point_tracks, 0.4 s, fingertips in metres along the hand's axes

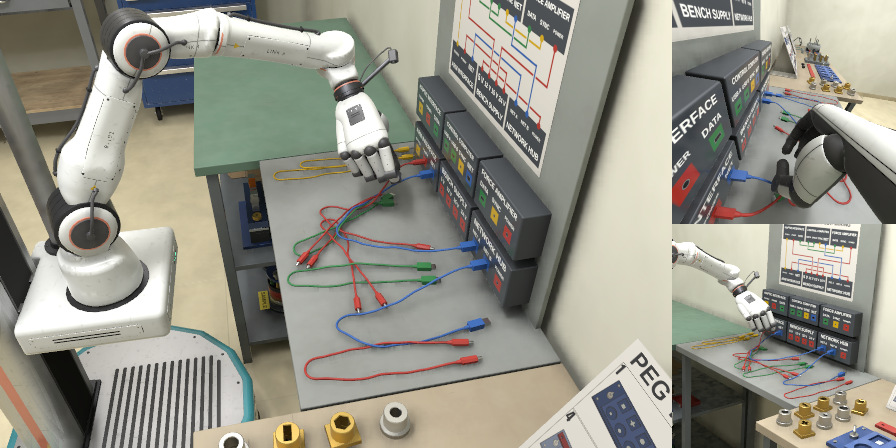R 132 -103 1238, 47 71 53, -2 60 -80, 2, tips 25 50 154, 26 84 156, 9 62 103, -14 57 92, -30 56 83. Base. Camera 775, -3 -78 -62
0: (372.2, 131.1, 1.175)
1: (395.8, 172.5, 1.247)
2: (396.4, 177.9, 1.229)
3 thumb: (0.025, 0.050, 0.154)
4 index: (0.026, 0.084, 0.156)
5 middle: (0.009, 0.062, 0.103)
6 ring: (-0.014, 0.057, 0.092)
7 little: (-0.030, 0.056, 0.083)
base: (0.000, 0.000, 0.000)

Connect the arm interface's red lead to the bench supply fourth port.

0: (377.7, 153.3, 1.110)
1: (404.0, 196.8, 1.177)
2: (403.1, 203.7, 1.158)
3 thumb: (0.025, 0.048, 0.155)
4 index: (0.026, 0.086, 0.157)
5 middle: (0.009, 0.062, 0.105)
6 ring: (-0.014, 0.057, 0.094)
7 little: (-0.029, 0.056, 0.085)
